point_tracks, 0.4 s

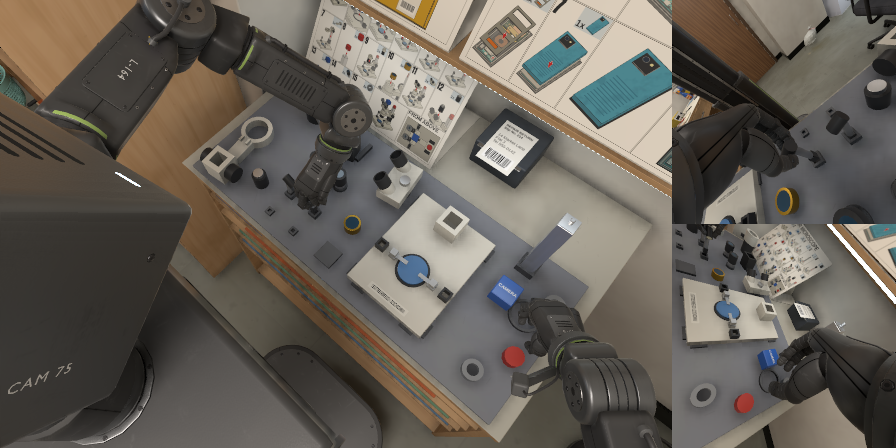R 290 164 695, 5 42 91, 4 -91 41, 23, tips 12 22 104, 18 58 105, 3 58 105, -10 58 102, -23 60 92. L -44 -54 894, 5 41 91, 66 -70 28, 12, tips 13 -25 104, 20 -49 105, 5 -51 105, -8 -33 49, -18 -34 44. Base. Camera 883, -5 -42 -91
0: (558.5, 312.6, 0.586)
1: (529.0, 346.4, 0.686)
2: (525.2, 317.4, 0.704)
3: (0.012, 0.022, 0.104)
4: (0.018, 0.058, 0.105)
5: (0.003, 0.058, 0.105)
6: (-0.010, 0.058, 0.102)
7: (-0.023, 0.060, 0.092)
10: (306.0, 162.4, 0.784)
11: (318.0, 189.5, 0.898)
12: (307.0, 200.6, 0.889)
13: (0.013, -0.025, 0.104)
14: (0.020, -0.049, 0.105)
15: (0.005, -0.051, 0.105)
16: (-0.008, -0.033, 0.049)
17: (-0.018, -0.034, 0.044)
base: (0.000, 0.000, 0.000)

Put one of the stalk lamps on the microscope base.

0: (558.6, 312.7, 0.586)
1: (529.1, 346.5, 0.686)
2: (525.3, 317.3, 0.704)
3: (0.012, 0.021, 0.104)
10: (317.3, 179.6, 0.743)
11: (325.7, 199.5, 0.860)
12: (323.2, 209.4, 0.854)
13: (0.015, -0.040, 0.100)
14: (0.018, -0.041, 0.102)
15: (0.005, -0.044, 0.102)
16: (-0.008, -0.034, 0.047)
